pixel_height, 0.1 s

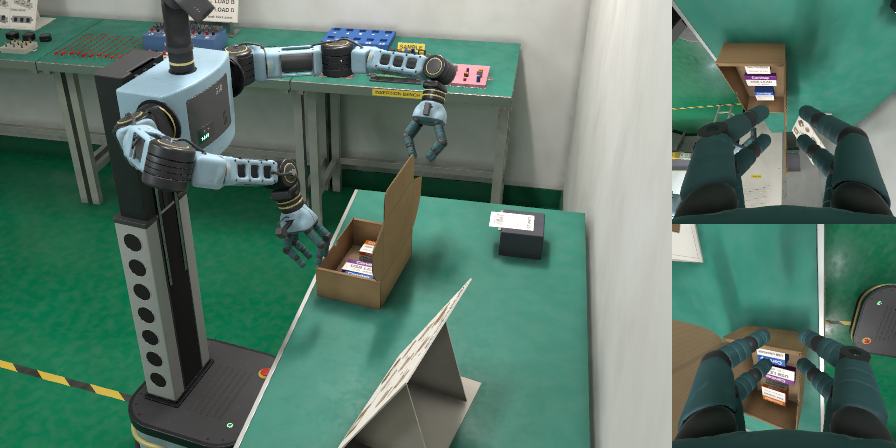R -78 1052 1550, 32 94 -13, -87 34 35, 29, tips 19 -22 131, 19 23 131, -19 23 131, -19 -22 131. L 198 923 1819, -23 80 -56, 92 0 -38, 30, tips 19 23 131, 19 -23 131, -19 -23 131, -19 23 131. Base. Camera 1193, -1 53 85, 100 2 0

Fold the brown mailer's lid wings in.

R313255144500500500501t500500500i500500500m500500500r500500500 L421154267500500500500t500501500i500499499m500500499r500500500 B500500500
